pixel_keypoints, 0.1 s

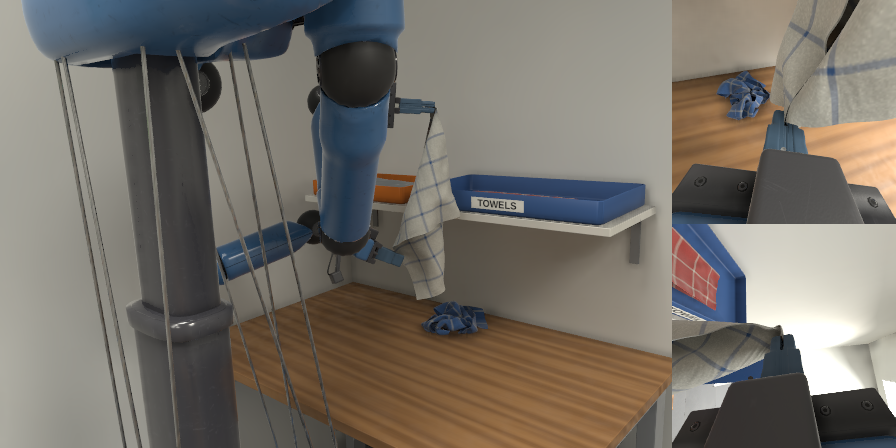R 198 -251 1275, 100 6 -3, 5 -98 -21, 2. L 141 82 1385, 85 33 40, 34 24 -91, 3. Camera 623, -5 -98 -20

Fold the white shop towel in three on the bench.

R535320500590330499591319500 L516526500560552502558550498
